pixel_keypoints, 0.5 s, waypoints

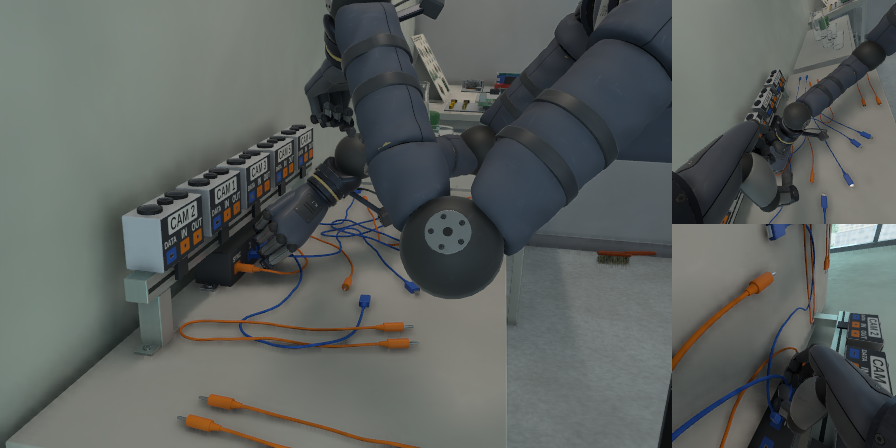R -115 57 1051, -66 55 51, -30 44 -85, 0, tips 19 38 105, 20 53 106, 6 45 63, -10 43 56, -22 42 51. L 29 -111 899, 15 91 38, 36 31 -88, 16, tips 18 -25 107, 17 -69 108, 7 -44 74, -10 -40 66, -21 -39 59. Base. Camera 397, 1 -95 -31

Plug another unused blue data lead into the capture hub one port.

R474489501429547501424556501t500504499i500497499m500500500r500500500l500500500 L506246501522382503514376499t500500500i500500500m500500500r500500500l500500500 B500500500
